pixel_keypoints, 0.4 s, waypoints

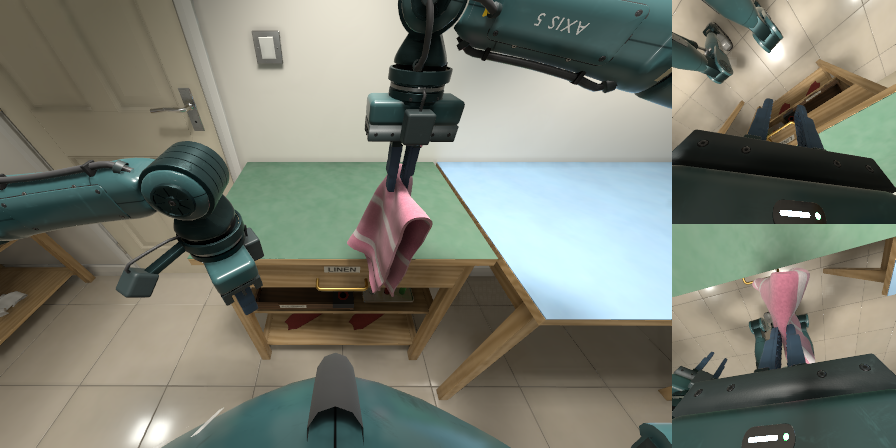R 96 -65 366, 0 76 65, 100 0 0, 9. L -145 114 368, 0 75 67, -62 -53 59, 32. Base. Head 0 41. Camera 593, 0 -75 -66

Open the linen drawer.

R576309501552437501567436501 L383528501402589500414624500 B439461500
